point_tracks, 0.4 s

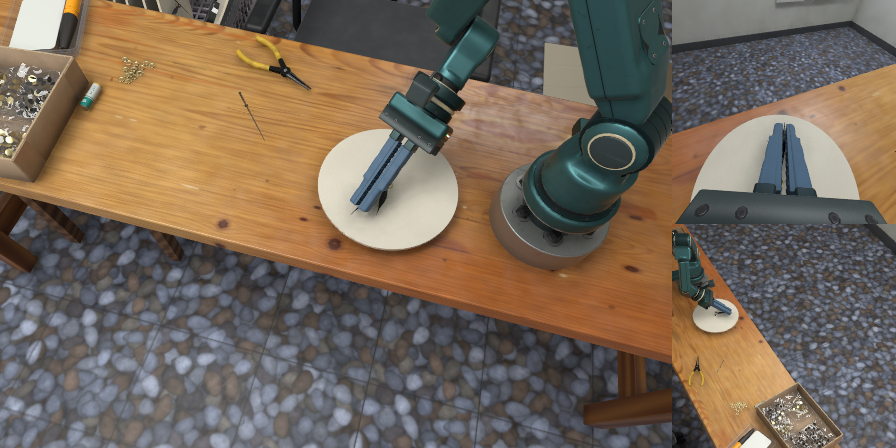R 37 -33 608, -54 79 29, -74 -61 29, 4. Camera 1293, 4 -46 -89
0: (416.4, 121.4, 0.573)
1: (369.3, 203.8, 0.604)
2: (355.9, 193.1, 0.611)

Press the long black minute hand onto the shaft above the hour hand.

0: (415.3, 123.1, 0.578)
1: (369.4, 205.1, 0.610)
2: (354.8, 193.4, 0.618)
